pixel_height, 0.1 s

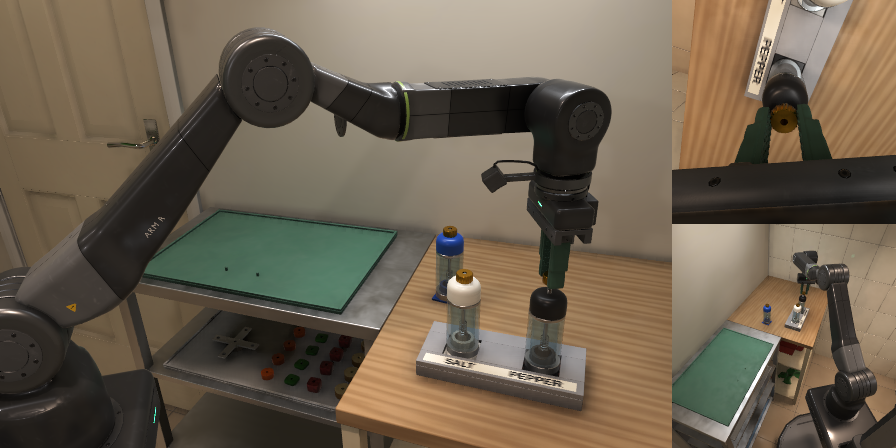R 270 418 682, 0 100 0, -1 0 100, 23. Base. Camera 603, -3 43 90, 100 7 0

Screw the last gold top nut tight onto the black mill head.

R550272185500500500477 B500500500
